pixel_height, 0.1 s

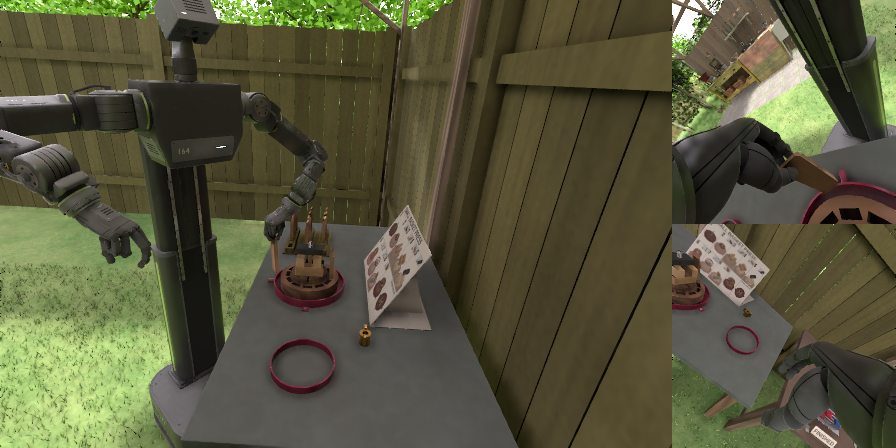R -386 346 590, 1 100 0, 100 -1 -6, 50, tips 13 8 105, 20 70 105, 5 71 105, -8 33 55, -17 32 50. L -181 515 1065, 0 100 1, 92 0 40, 5, tips 13 -30 104, 20 -48 105, 5 -47 105, -9 -35 50, -18 -34 46. Base. Camera 715, 2 39 92, 100 -5 0

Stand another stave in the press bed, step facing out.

R126259369500500500499t500500500i500500500m500500500r500500500l499500499 L279243198499491500495t499495499i500503499m501503498r500500500l500500499 B500500500
